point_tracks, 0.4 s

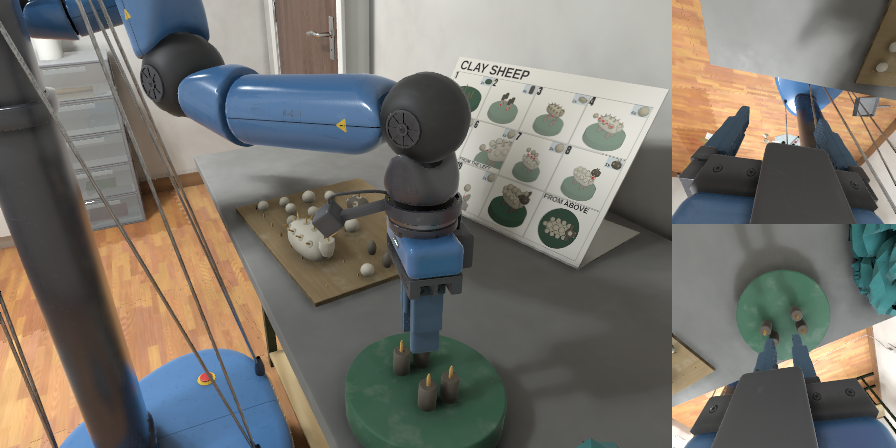R 88 110 519, 6 89 44, 12 44 -89, 25. L -318 -276 1089, -3 89 45, 39 42 -82, 94. Base. Camera 454, -4 -88 -47
0: (421.3, 226.1, 0.465)
1: (413.4, 315.6, 0.538)
2: (425.0, 342.3, 0.499)
10: (184.6, 39.3, 1.035)
11: (194.2, 103.0, 1.042)
12: (186.6, 91.9, 1.136)
base: (0.000, 0.000, 0.000)

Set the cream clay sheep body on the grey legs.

0: (418.2, 222.2, 0.474)
1: (412.1, 311.4, 0.547)
2: (422.2, 337.1, 0.507)
10: (184.8, 39.3, 1.035)
11: (194.4, 103.1, 1.041)
12: (186.8, 91.9, 1.135)
